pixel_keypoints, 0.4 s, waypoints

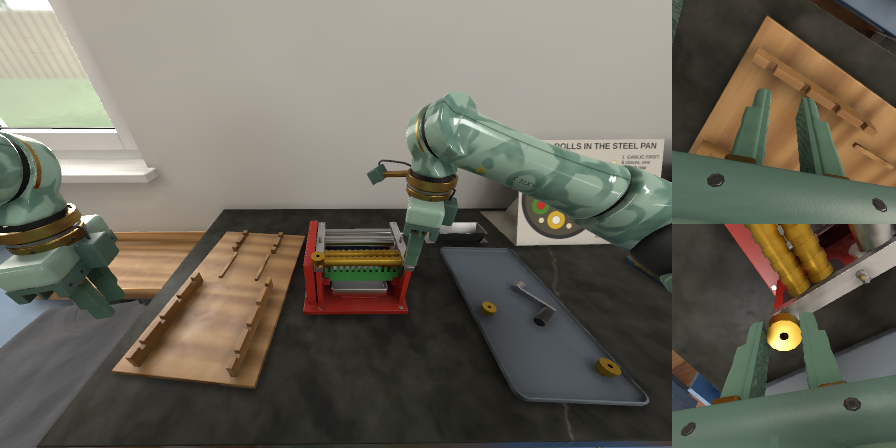R 139 52 409, 0 83 56, 33 -53 78, 25. L -345 117 339, -1 83 56, -27 -54 80, 22. Base. Head -1 34. Camera 1349, 0 -82 -57

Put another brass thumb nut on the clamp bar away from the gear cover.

R590453501574547526575536479 L217521498280597500265631501 B500500500
